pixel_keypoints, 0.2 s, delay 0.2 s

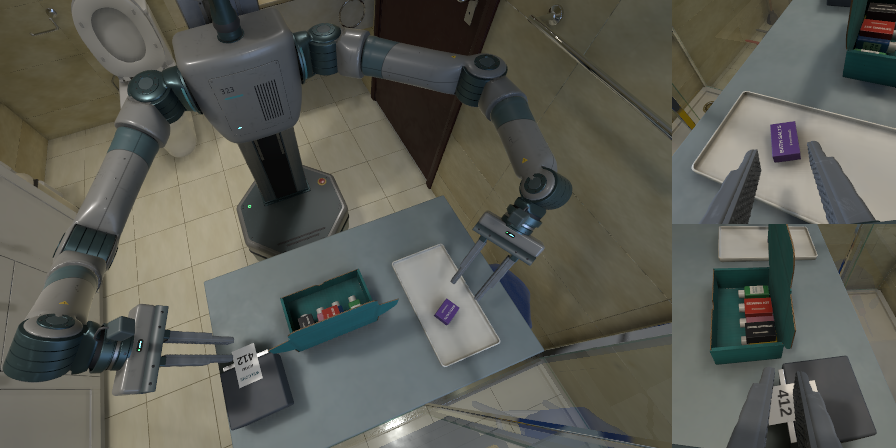R -210 237 596, 71 27 65, 9 88 -47, 20. L 300 142 719, -44 82 38, -76 -56 34, 49. Base. Camera 797, -6 -47 -88

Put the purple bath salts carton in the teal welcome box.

R321685500 L644565538 B500500500
